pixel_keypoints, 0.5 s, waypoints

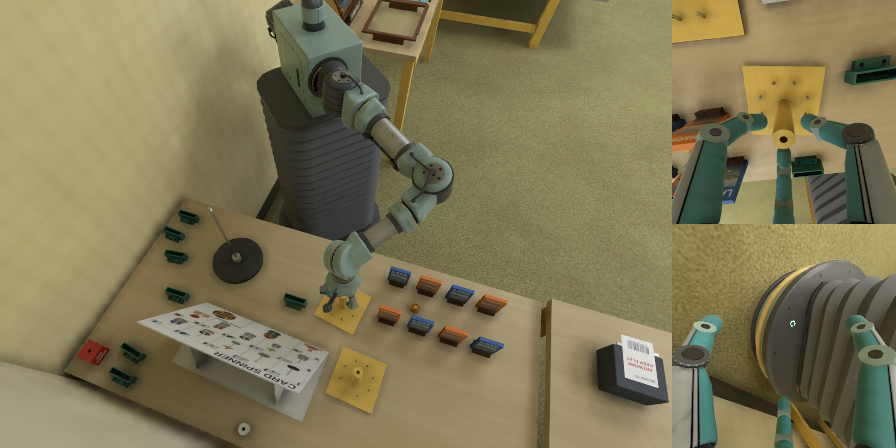R -102 -390 1920, 33 78 53, -3 57 -82, 142, tips 0 -82 147, 71 41 147, -71 41 147. L 21 207 1030, 1 53 85, -100 4 -1, 44, tips 0 30 146, 26 -15 147, -26 -15 147. Base. Camera 1820, -1 -53 -85

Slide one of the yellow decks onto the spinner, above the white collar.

R472362500m500500500 L506579500500603500512603500t500483500i486508500m515509499 B500500500
